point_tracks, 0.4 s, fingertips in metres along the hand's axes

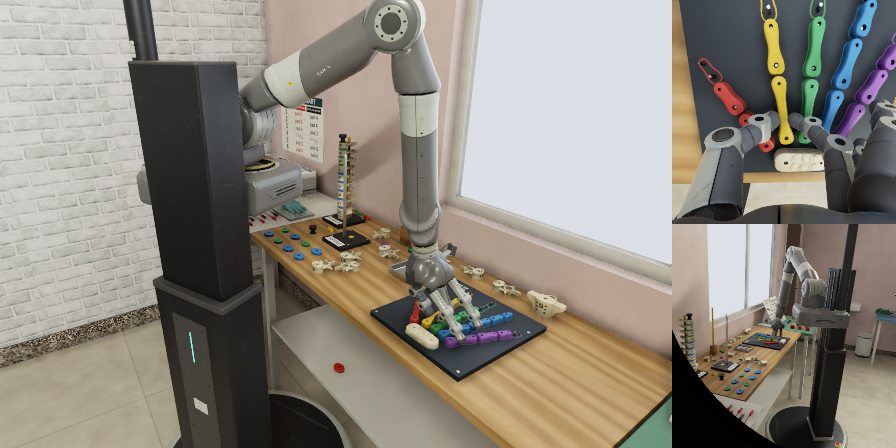R 244 222 1075, 20 89 42, 56 25 -79, 9, tips 0 -17 176, 30 113 166, 0 15 178, -30 114 166. Base. Camera 644, 0 -93 -37
0: (427.2, 271.2, 1.025)
1: (428.0, 309.0, 1.087)
2: (436.7, 313.8, 1.064)
3 thumb: (0.000, -0.017, 0.176)
4 index: (0.030, 0.113, 0.166)
5 middle: (0.000, 0.015, 0.178)
6 ring: (-0.030, 0.114, 0.166)
base: (0.000, 0.000, 0.000)

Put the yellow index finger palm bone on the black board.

0: (427.6, 268.3, 1.026)
1: (427.2, 306.2, 1.089)
2: (437.6, 311.8, 1.061)
3 thumb: (0.000, -0.020, 0.175)
5 middle: (0.000, 0.017, 0.178)
6 ring: (-0.030, 0.113, 0.166)
